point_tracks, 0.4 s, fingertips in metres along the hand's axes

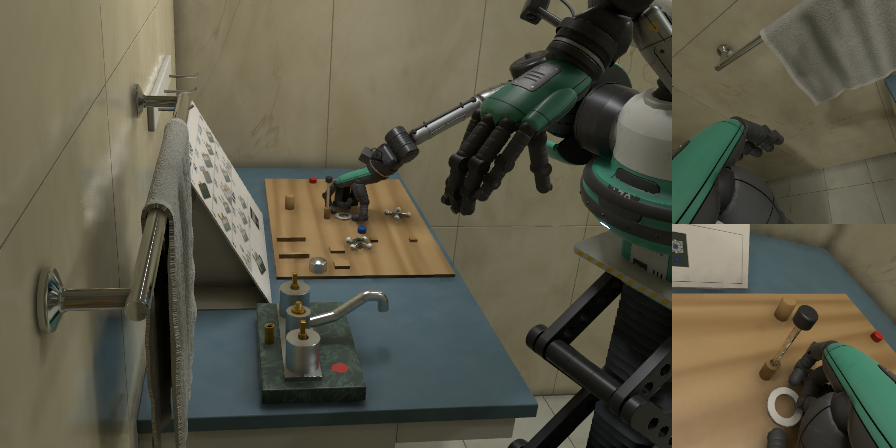R 17 -11 1713, -18 96 23, -78 -28 56, 29, tips 16 17 107, 16 78 108, 6 43 75, -10 40 66, -22 39 59. L 170 -36 783, -5 92 40, 89 -14 43, 96, tips 15 12 123, 21 -106 124, 4 -106 125, -13 -107 122, -28 -104 102. Base. Camera 669, 5 -92 -39
0: (351.9, 166.5, 1.685)
1: (351.0, 221.1, 1.699)
2: (333.9, 215.2, 1.727)
3 thumb: (0.016, 0.017, 0.107)
4 index: (0.016, 0.078, 0.108)
5 middle: (0.006, 0.043, 0.075)
6 ring: (-0.010, 0.040, 0.066)
7 little: (-0.022, 0.039, 0.059)
10: (515.4, 72.6, 0.735)
11: (542.4, 181.7, 0.807)
12: (452.6, 194.9, 0.758)
13 thumb: (0.015, 0.012, 0.123)
14 index: (0.021, -0.106, 0.124)
15 middle: (0.004, -0.106, 0.125)
16 ring: (-0.013, -0.107, 0.122)
17 little: (-0.028, -0.104, 0.102)
base: (0.000, 0.000, 0.000)

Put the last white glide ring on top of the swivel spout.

0: (351.7, 167.6, 1.687)
1: (347.6, 221.1, 1.706)
2: (336.9, 217.4, 1.723)
3 thumb: (0.017, 0.029, 0.107)
4 index: (0.017, 0.064, 0.108)
5 middle: (0.006, 0.043, 0.074)
7 little: (-0.021, 0.039, 0.059)
10: (513.9, 72.7, 0.736)
11: (541.2, 181.7, 0.808)
12: (451.3, 195.0, 0.758)
